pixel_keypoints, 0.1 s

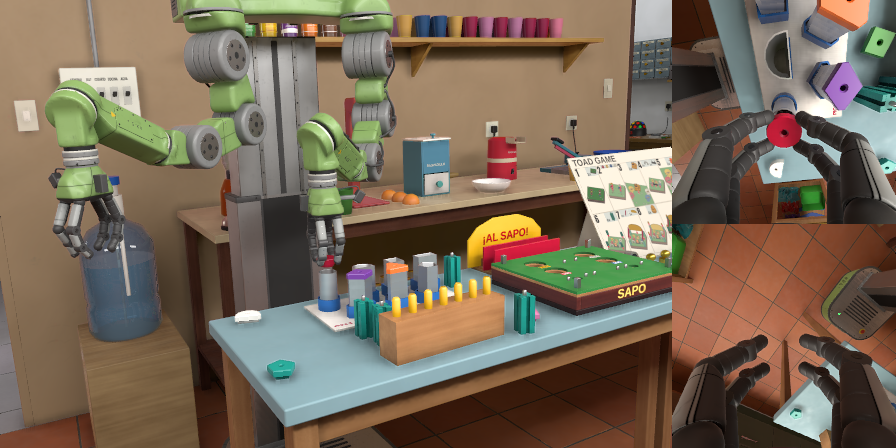R -445 43 1087, 5 98 20, 47 -20 86, 34, tips 19 -25 146, 18 25 146, -18 25 146, -18 -25 146. L -20 69 1249, 5 98 20, 29 18 -94, 22, tips 18 19 145, 18 -19 146, -18 -18 146, -18 19 145. Base. Camera 1236, -5 -98 -20

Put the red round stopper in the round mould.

R249436500t500500500i500500500m500500500r500500500 L486465500491551506488547494t500492497i500513495m500513496r500486494 B500500500
